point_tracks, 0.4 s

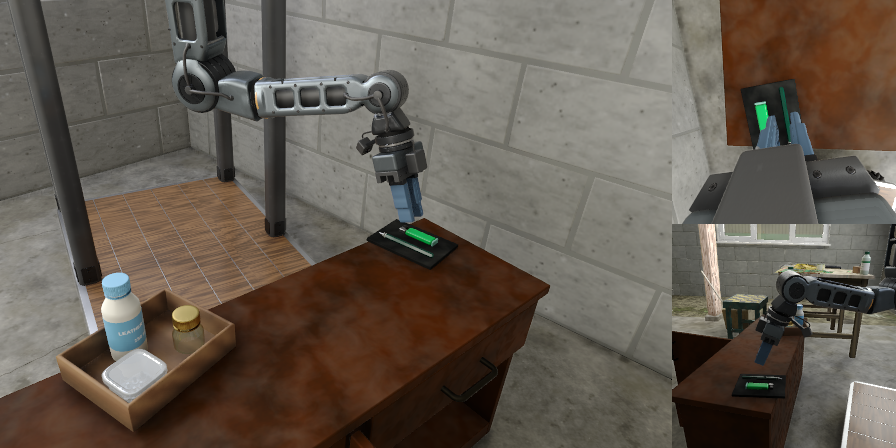R 138 -21 942, 24 93 27, -63 36 -68, 20. Camera 528, 5 -86 -50
0: (396.4, 148.9, 0.910)
1: (415.3, 208.2, 0.956)
2: (403.8, 215.6, 0.929)

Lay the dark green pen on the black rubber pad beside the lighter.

0: (391.8, 120.9, 0.895)
1: (411.0, 182.5, 0.942)
2: (399.2, 189.3, 0.914)
